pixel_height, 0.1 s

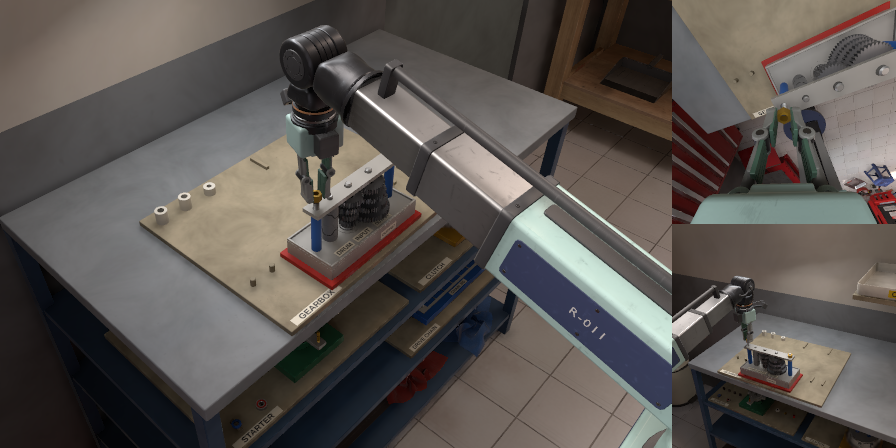R -25 645 814, 0 100 0, 88 0 48, 16. Base. Camera 826, 1 66 75, 100 -1 0

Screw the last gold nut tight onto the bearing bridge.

R315192173500500500492 B500500500
